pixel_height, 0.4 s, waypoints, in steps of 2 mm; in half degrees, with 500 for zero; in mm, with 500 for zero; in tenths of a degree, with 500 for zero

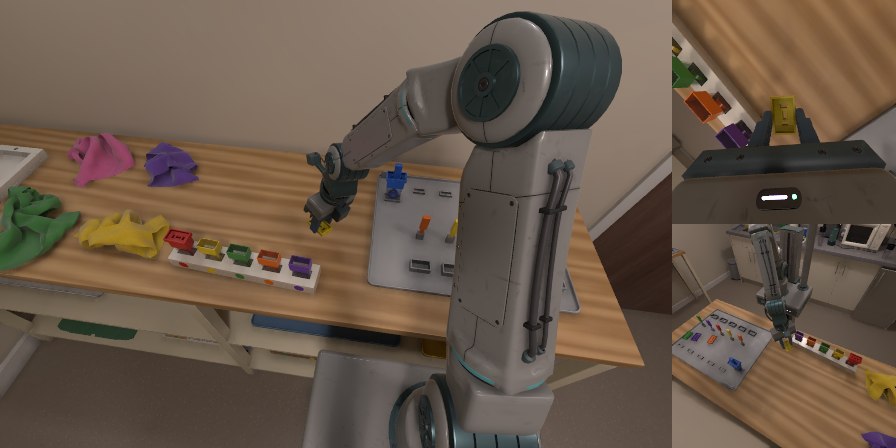R -37 609 472, -26 96 9, 72 13 68, 33. Base. Camera 1573, 0 79 61, 100 0 0

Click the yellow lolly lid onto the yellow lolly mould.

R254222501500457500490 B500500500
